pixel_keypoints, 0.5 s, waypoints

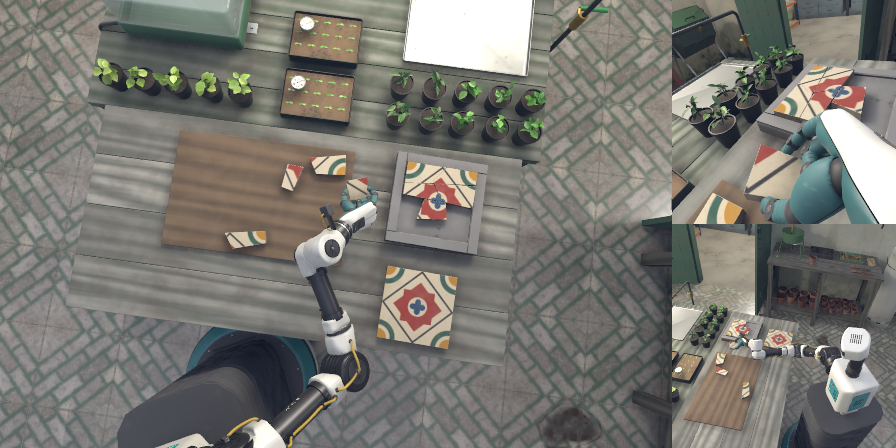R 60 -88 1144, -7 -66 74, 99 -10 0, 31, tips 14 15 124, 15 76 125, 6 45 63, -10 42 56, -22 41 51. Base. Camera 2042, 0 -10 -99

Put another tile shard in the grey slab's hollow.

R566510499563468503575473502t502520497i502480496m500500500r500500500l500500500 B500500500
